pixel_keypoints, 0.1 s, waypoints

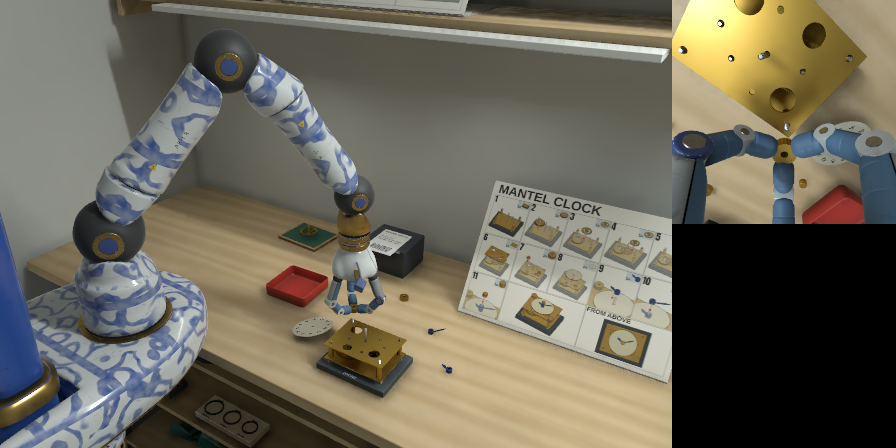R 35 173 1177, 1 90 44, -91 -18 38, 13, tips 0 -15 132, 13 7 132, -12 7 131. Base. Camera 766, 0 -89 -45

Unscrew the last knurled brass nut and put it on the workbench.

R521528568524603567516600563t500508495i489491491m513495491
